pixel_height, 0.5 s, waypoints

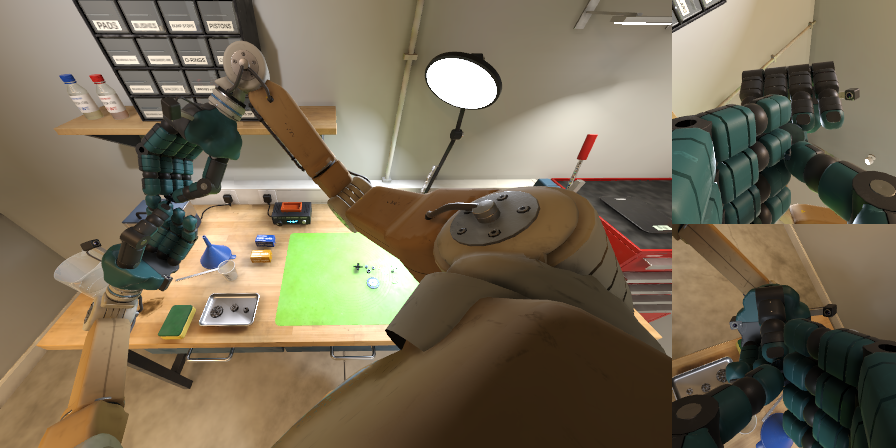R -320 271 376, -61 68 -42, -79 -45 42, 0, tips 0 -14 181, 43 10 183, 14 10 183, -14 10 183, -43 10 183. L -353 321 349, 55 -67 50, 2 -58 -81, 0, tips 0 14 179, 43 -5 183, 14 -5 183, -14 -5 183, -43 -5 183. Camera 731, 0 70 71, 100 0 0

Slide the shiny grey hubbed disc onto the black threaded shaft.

R176186460500500500501t500507497i500497499m500497499r500497499l500497499 L167214411500500500500t500489496i500505498m500508496r500506498l500506498
